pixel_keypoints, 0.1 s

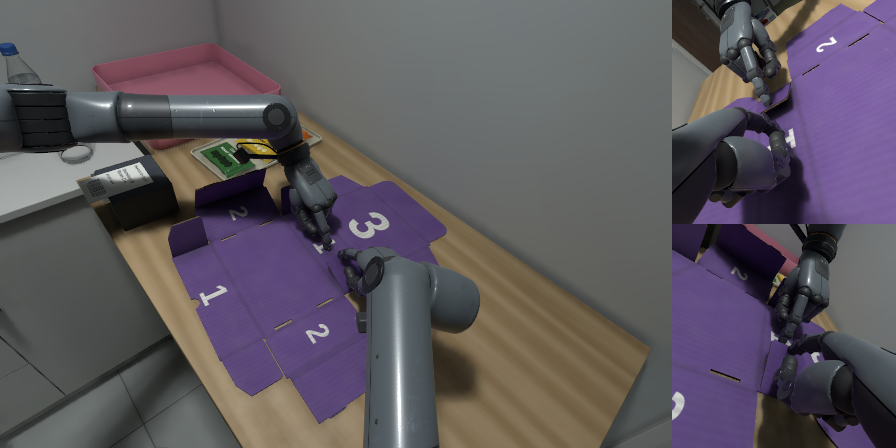R 44 117 651, -19 57 80, -28 -81 51, 0, tips 36 77 95, 31 121 115, 6 40 65, -13 38 59. L -55 4 756, -8 70 71, -75 -51 42, 0, tips 35 -77 94, 29 -110 121, 6 -40 65, -13 -37 59. Base. Camera 551, 8 -71 -70

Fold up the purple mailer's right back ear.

R540548523525611515520592520t500500500i499495503m500500500r500500500 L475441507469503508475511509i500504501m500500500r500499500 B500500499
